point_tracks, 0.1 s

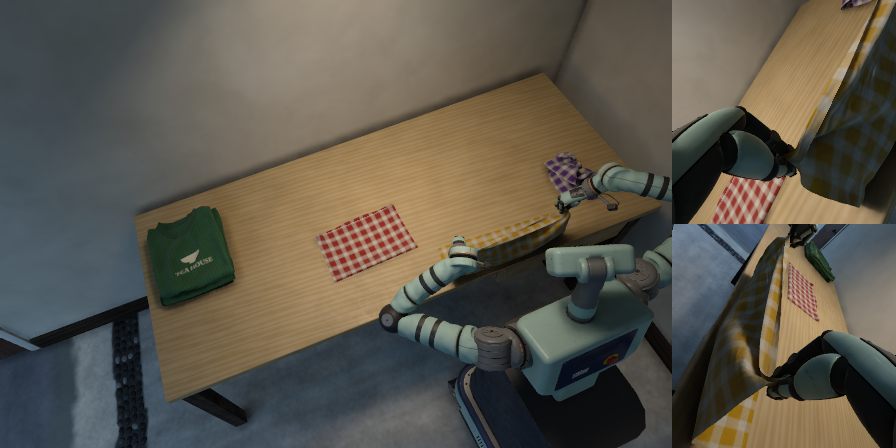R 763 -46 1607, 9 47 88, -100 1 10, 0, tips 13 36 105, 18 41 105, 4 39 105. L 396 98 1558, 9 47 88, -5 88 -47, 0, tips 7 -37 104, 18 -38 104, 2 -42 107. Base. Camera 2394, -9 -50 -86
0: (574.1, 190.2, 1.502)
1: (564.7, 209.1, 1.606)
2: (558.5, 209.2, 1.608)
3: (0.013, 0.036, 0.105)
4: (0.018, 0.041, 0.105)
5: (0.004, 0.039, 0.105)
10: (461.5, 236.8, 1.453)
11: (456.7, 256.0, 1.554)
12: (456.2, 250.4, 1.563)
13: (0.007, -0.037, 0.104)
14: (0.018, -0.038, 0.104)
15: (0.002, -0.042, 0.107)
base: (0.000, 0.000, 0.000)

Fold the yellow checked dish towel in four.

0: (571.5, 182.0, 1.499)
1: (562.4, 201.5, 1.603)
2: (556.2, 201.6, 1.605)
3: (0.017, 0.070, 0.087)
4: (0.014, 0.019, 0.093)
5: (0.005, 0.028, 0.099)
10: (458.7, 228.3, 1.446)
11: (454.0, 247.7, 1.547)
12: (453.6, 242.1, 1.557)
13: (0.017, -0.068, 0.087)
14: (0.014, -0.019, 0.093)
15: (0.004, -0.027, 0.098)
